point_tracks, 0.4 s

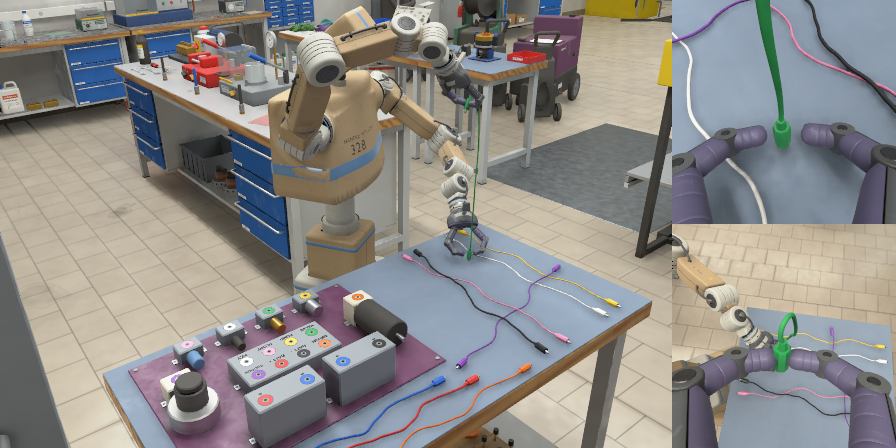R 343 -304 1568, 51 48 71, 66 31 -69, 7, tips 0 -14 130, 0 10 131. L 391 93 1789, 9 89 -46, -100 6 -8, 26, tips 0 21 130, 0 -21 131. Base. Camera 906, -4 -90 -44
0: (450.8, 74.0, 1.483)
1: (464.2, 103.8, 1.578)
2: (472.7, 105.6, 1.559)
3: (0.000, -0.014, 0.130)
4: (0.000, 0.010, 0.131)
10: (460.9, 218.7, 1.843)
11: (460.8, 255.3, 1.787)
12: (476.0, 254.3, 1.790)
13: (0.000, 0.021, 0.130)
14: (0.000, -0.021, 0.131)
base: (0.000, 0.000, 0.000)

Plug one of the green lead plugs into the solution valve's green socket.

0: (450.9, 73.9, 1.483)
1: (465.4, 103.9, 1.575)
2: (471.6, 105.3, 1.561)
3: (0.000, -0.003, 0.123)
4: (0.000, -0.009, 0.118)
10: (461.2, 219.4, 1.842)
11: (462.2, 255.9, 1.786)
12: (475.4, 255.1, 1.789)
13: (0.000, 0.016, 0.130)
14: (0.000, -0.016, 0.131)
